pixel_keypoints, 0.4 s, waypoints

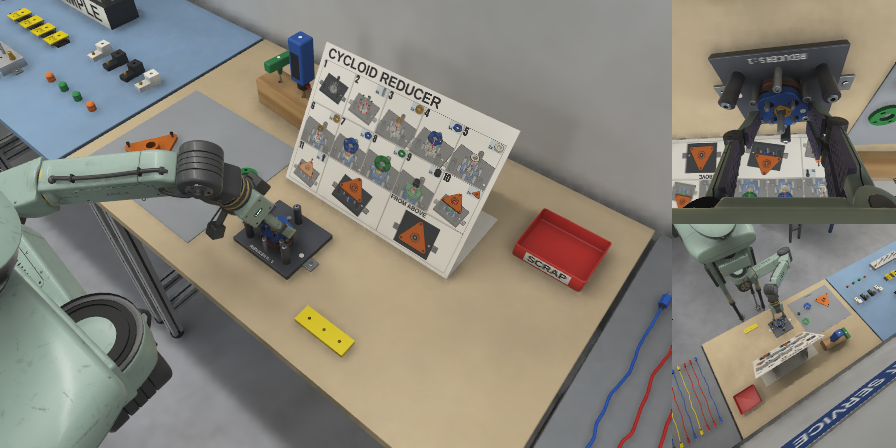R -116 -6 1007, 36 31 88, -69 -55 47, 57. Base. Camera 831, -2 -64 -77

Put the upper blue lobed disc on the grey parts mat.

R405445476449495481427466477 B500500500
